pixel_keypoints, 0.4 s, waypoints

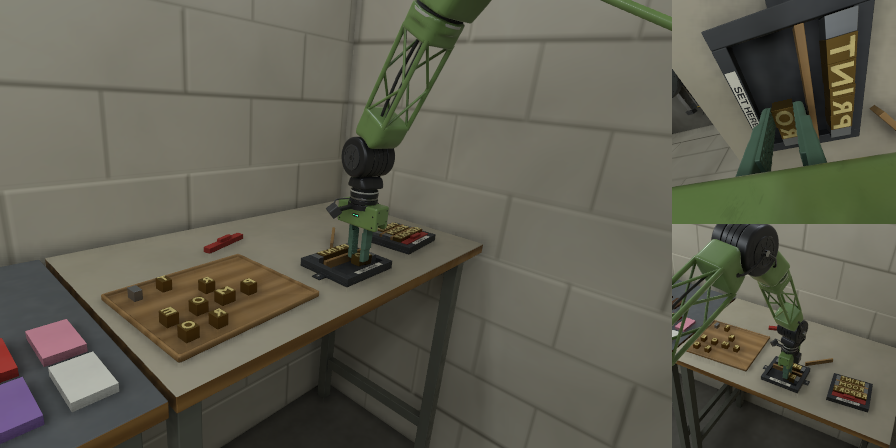R 52 83 976, -7 95 31, -73 -26 63, 24. Base. Camera 395, 8 -95 -30

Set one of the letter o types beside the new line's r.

R526481503531560498512548508 B500500500
